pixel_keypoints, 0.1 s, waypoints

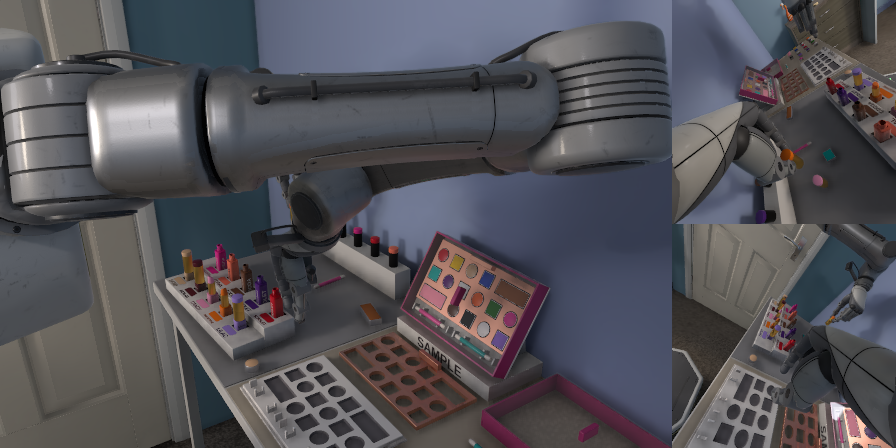R -62 120 874, 3 92 39, -40 -35 85, 14, tips 15 30 134, 16 72 136, 7 47 80, -11 43 71. L -85 -42 1256, 3 91 41, -64 -29 71, 5, tips 16 -34 134, 17 -64 135, 7 -47 73, -11 -44 65. Camera 614, -3 -92 -39

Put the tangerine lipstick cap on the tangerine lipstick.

R452509500462630498453612503t500500500i499498500m500500500r500500500 L419395415423482418425486418t502483494i503517494m500499495r500499497
